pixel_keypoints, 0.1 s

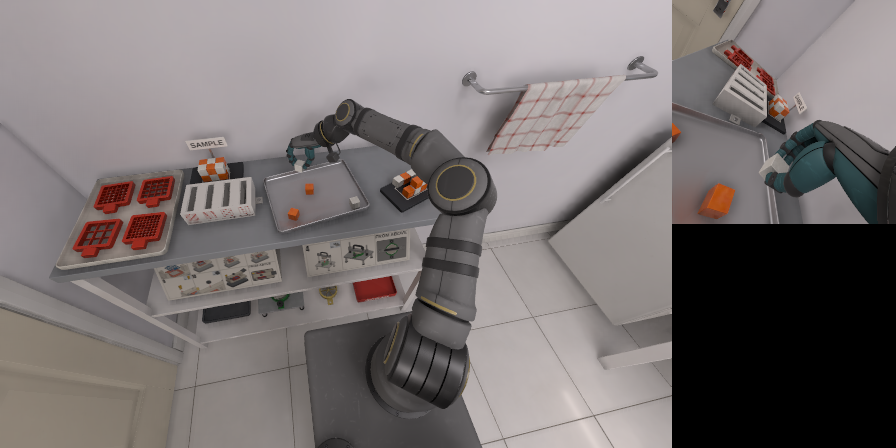R -103 -172 753, -20 53 83, -94 -35 0, 19, tips 13 23 104, 17 55 105, 3 54 105. Base. Camera 596, 0 -59 -81

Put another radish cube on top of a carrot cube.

R497359488493412491486407494t501513497i501493498m500495498 B500500500
